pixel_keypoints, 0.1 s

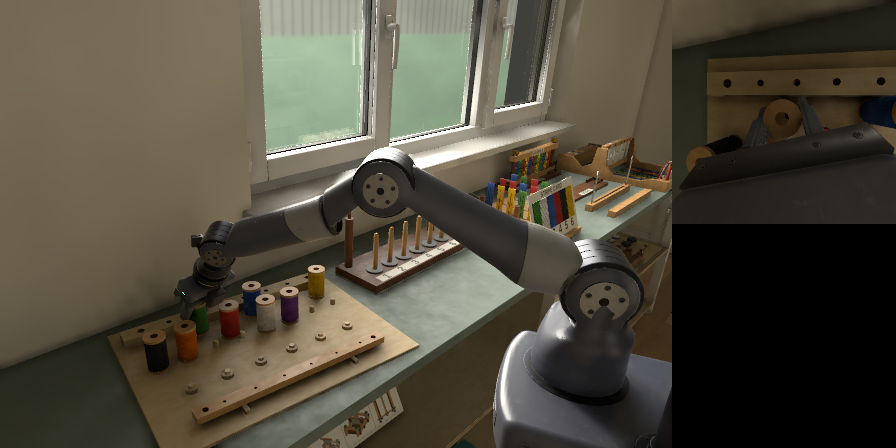R -304 188 1068, -40 67 62, 63 -30 72, 41. Base. Camera 649, 1 -92 -38

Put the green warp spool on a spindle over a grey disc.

R371560491348619495369604489
